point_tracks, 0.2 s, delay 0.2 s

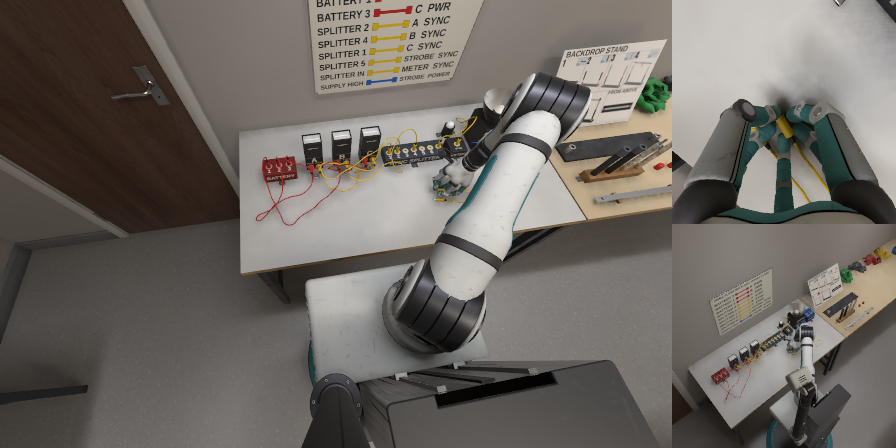R 398 -134 1049, -29 42 86, 95 17 24, 25, tips 0 -21 147, 18 -6 146, 11 16 146, -13 17 146, -17 -5 146. Base. Camera 1659, 0 -44 -90
0: (461.9, 169.1, 0.946)
1: (435.0, 186.5, 1.044)
2: (445.2, 188.9, 1.054)
3: (0.000, -0.021, 0.147)
4: (0.018, -0.006, 0.146)
5: (0.011, 0.016, 0.146)
6: (-0.013, 0.017, 0.146)
7: (-0.017, -0.005, 0.146)
base: (0.000, 0.000, 0.000)

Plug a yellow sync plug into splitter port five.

0: (472.8, 172.7, 0.960)
1: (438.5, 184.9, 1.034)
2: (444.8, 189.2, 1.057)
3: (0.000, -0.019, 0.146)
5: (0.010, 0.015, 0.145)
6: (-0.012, 0.017, 0.146)
